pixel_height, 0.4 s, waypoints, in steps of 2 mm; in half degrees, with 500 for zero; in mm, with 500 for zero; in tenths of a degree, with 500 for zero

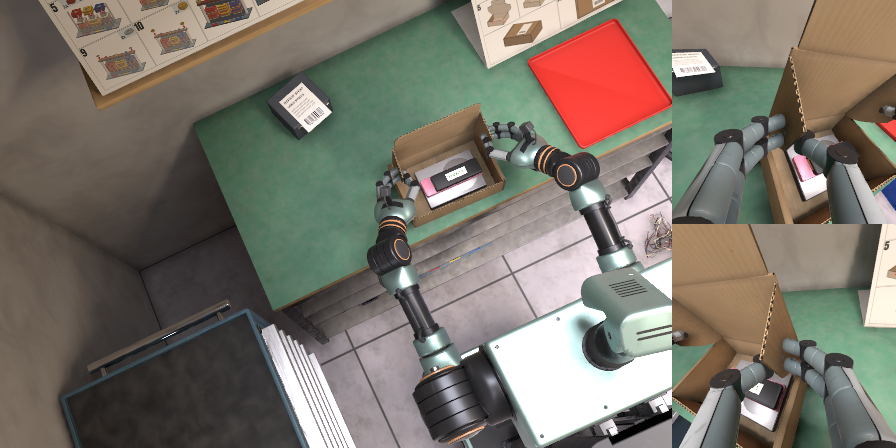R 141 1602 662, -70 44 56, 68 19 70, 0, tips 0 -9 145, 12 6 146, -12 6 145. L -63 1603 574, 9 44 90, 98 -19 0, 0, tips 0 9 146, 12 -6 146, -12 -6 146. Base. Camera 2571, -12 95 28, 99 13 0

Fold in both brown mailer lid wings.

R486145475521504520500t500526484i500478489m500482491 L405182474528496501501t500473483i500519490m500520490 B500500500
